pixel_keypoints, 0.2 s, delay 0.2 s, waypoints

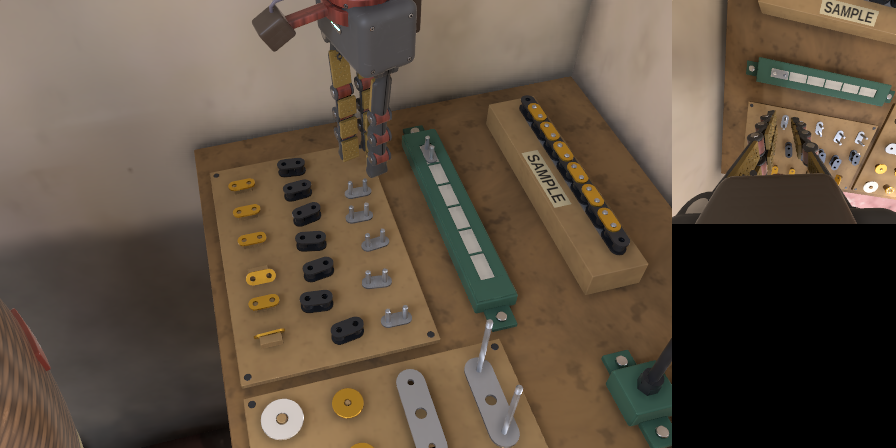R 32 -76 661, 6 64 76, 45 67 -60, 23. Base. Camera 1281, -6 -64 -76

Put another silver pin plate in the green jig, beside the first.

R513260507513386508523428505 B500500500
